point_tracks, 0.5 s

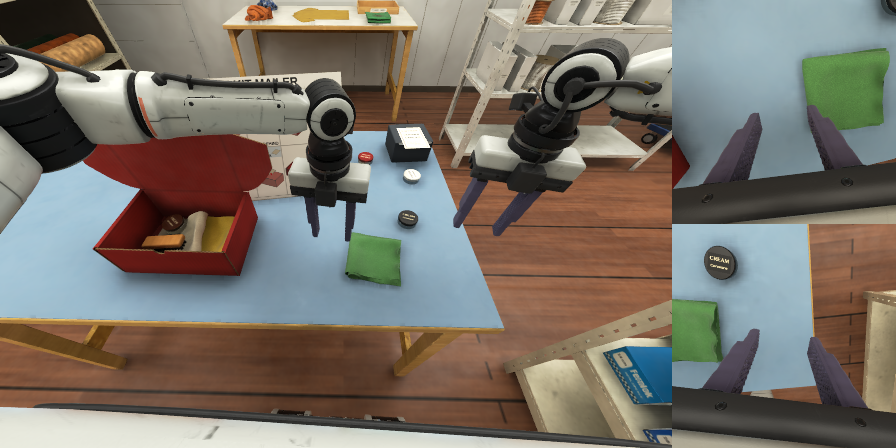R 275 -1 472, 0 63 77, 96 21 -17, 62. L -9 16 519, 1 64 77, 99 13 -12, 58. Base. Head 3 50. Camera 491, 0 -64 -77
0: (512.3, 173.5, 0.380)
1: (455.2, 218.2, 0.479)
2: (500.0, 227.2, 0.465)
10: (329.5, 188.5, 0.427)
11: (349.2, 233.1, 0.515)
12: (313.1, 228.3, 0.524)
base: (0.000, 0.000, 0.000)
head: (0.052, 0.881)

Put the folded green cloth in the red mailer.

0: (512.2, 173.6, 0.380)
1: (455.1, 218.3, 0.480)
2: (500.0, 227.3, 0.466)
10: (349.2, 201.1, 0.440)
11: (368.5, 242.0, 0.525)
12: (332.7, 238.7, 0.537)
head: (0.054, 0.881)
